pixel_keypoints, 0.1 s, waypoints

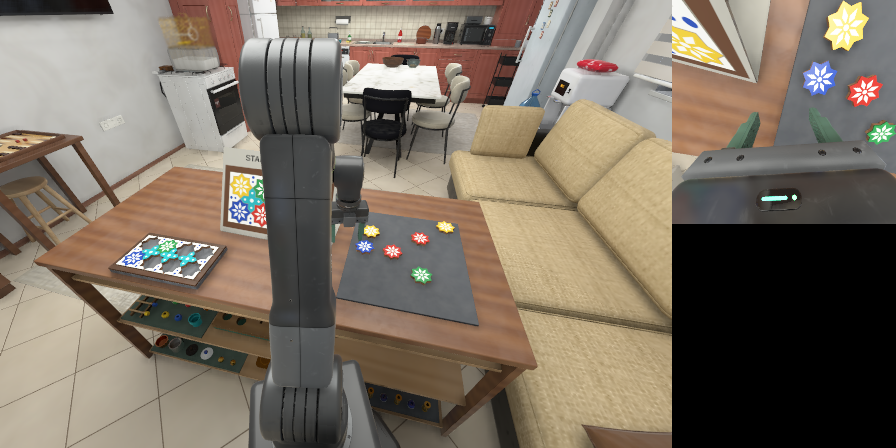R 32 40 785, -1 77 64, 100 -5 8, 71. Base. Camera 633, 0 -77 -64

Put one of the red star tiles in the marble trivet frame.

R537474522519522521547520519 B500500500
